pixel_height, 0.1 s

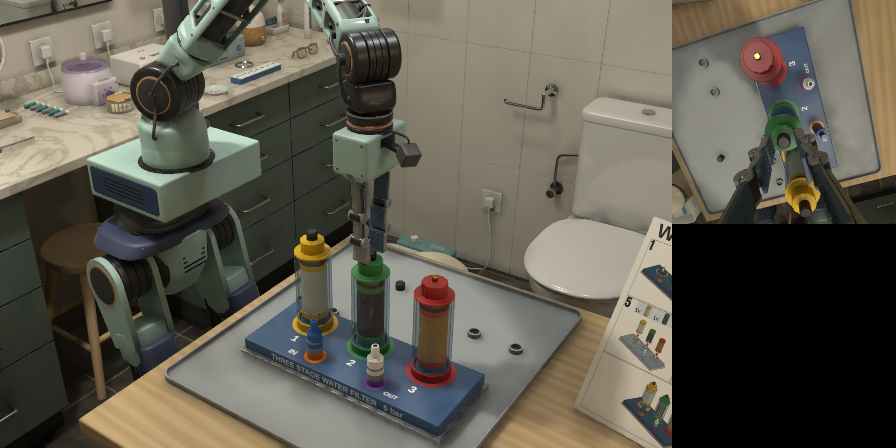R 40 572 1025, 0 100 0, -61 0 -79, 30. Base. Camera 794, -1 47 88, 100 2 0

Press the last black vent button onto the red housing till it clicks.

R369228243 B500500500
